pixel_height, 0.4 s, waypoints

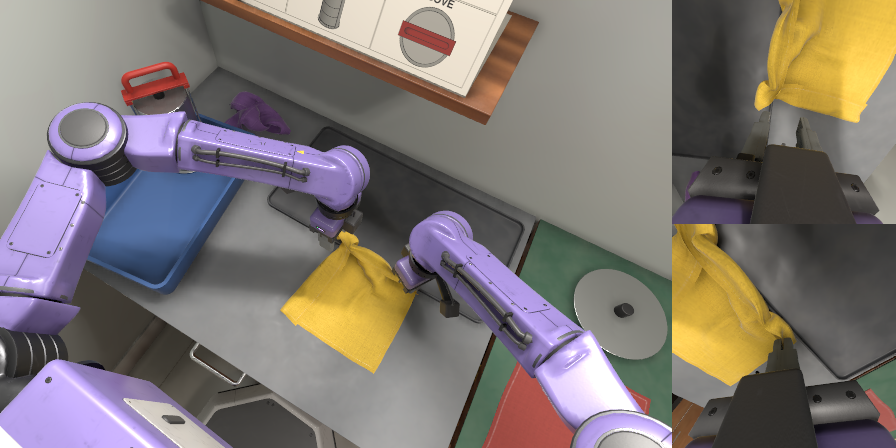R 180 744 246, 0 100 0, 88 0 47, 2. L 24 703 331, 0 100 0, -54 0 -84, 40. Base. Camera 798, 4 89 45, 100 -4 0

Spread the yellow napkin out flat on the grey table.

R411283054500500500498 L323242106500500500500 B500500500
